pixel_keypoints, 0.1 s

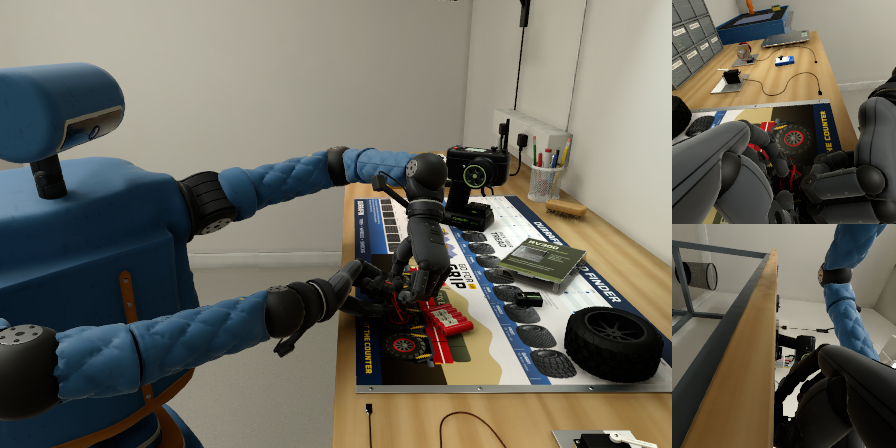R 92 133 785, 90 35 26, 4 -66 75, 10, tips 12 28 123, 25 65 125, 6 45 63, -14 42 57. L 109 122 770, -39 87 30, -37 -44 82, 6, tips 17 -30 107, 25 -61 108, 6 -44 75, -13 -40 67. Camera 1333, -3 -93 -37

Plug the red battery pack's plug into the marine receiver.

R489581500553621505552607495t507525492i498475490m500500500r500499501 L593517502559603499564614505t500500499i500502499m500500499r500500499
